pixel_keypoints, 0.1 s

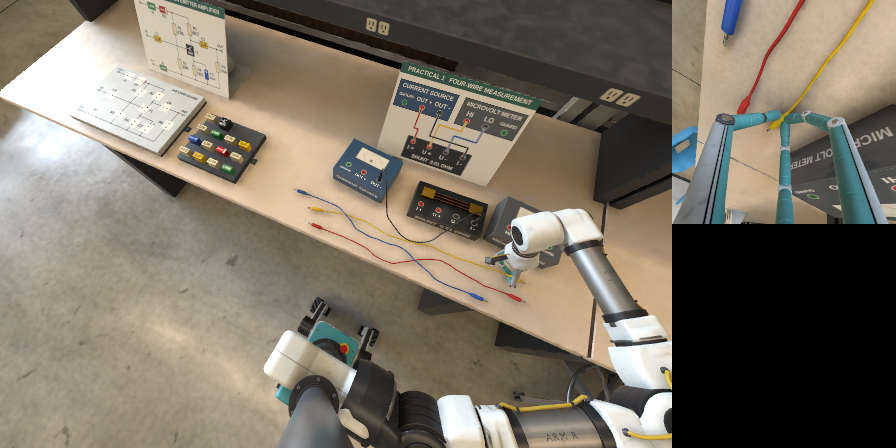R 550 160 832, 34 49 80, 36 -86 37, 5, tips 0 -12 199, 3 5 197, -6 6 198. Base. Camera 848, -1 -36 -93

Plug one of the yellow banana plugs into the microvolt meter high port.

R687552454677581459679565463t500518493i489484492m511485493 B500500500
